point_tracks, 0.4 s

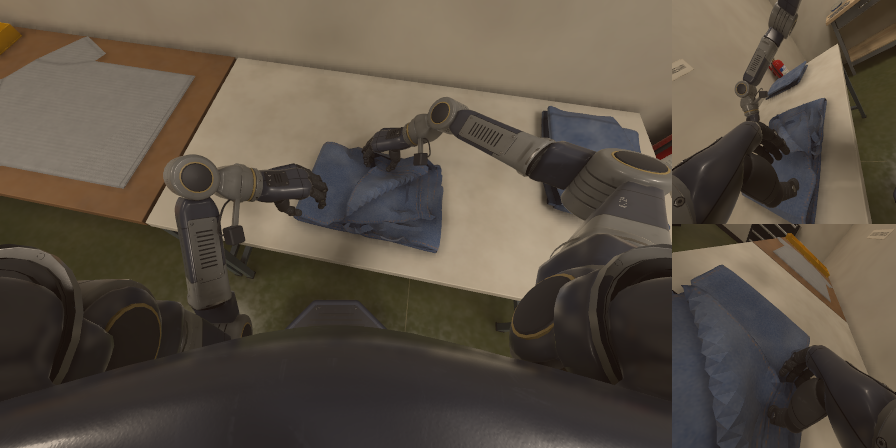R 126 -173 744, -3 40 92, -94 -32 11, 44, tips 15 17 124, 21 77 126, 4 74 125, -12 74 122, -27 82 111. L -60 -37 557, 25 32 92, -91 39 11, 36, tips 15 -21 124, 21 -73 126, 4 -72 125, -13 -73 122, -28 -75 109. Base. Head 0 66. Camera 1458, 0 -40 -91
0: (386.7, 134.9, 0.634)
1: (388.4, 167.2, 0.741)
2: (367.7, 160.9, 0.748)
3: (0.015, 0.017, 0.124)
4: (0.021, 0.077, 0.126)
5: (0.004, 0.074, 0.125)
6: (-0.012, 0.074, 0.122)
7: (-0.027, 0.082, 0.111)
10: (284.0, 180.6, 0.447)
11: (296.0, 211.3, 0.560)
12: (319.1, 201.1, 0.554)
13: (0.015, -0.021, 0.124)
14: (0.021, -0.073, 0.126)
15: (0.004, -0.072, 0.125)
16: (-0.013, -0.073, 0.122)
17: (-0.028, -0.075, 0.109)
base: (0.000, 0.000, 0.000)
head: (0.000, 1.152)

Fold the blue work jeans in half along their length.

0: (389.2, 136.0, 0.635)
1: (388.4, 167.5, 0.743)
2: (371.9, 162.5, 0.748)
3: (0.015, 0.022, 0.124)
4: (0.021, 0.071, 0.126)
5: (0.004, 0.066, 0.125)
6: (-0.012, 0.066, 0.122)
7: (-0.028, 0.090, 0.109)
10: (284.1, 180.5, 0.447)
11: (296.1, 211.2, 0.560)
12: (319.2, 201.1, 0.554)
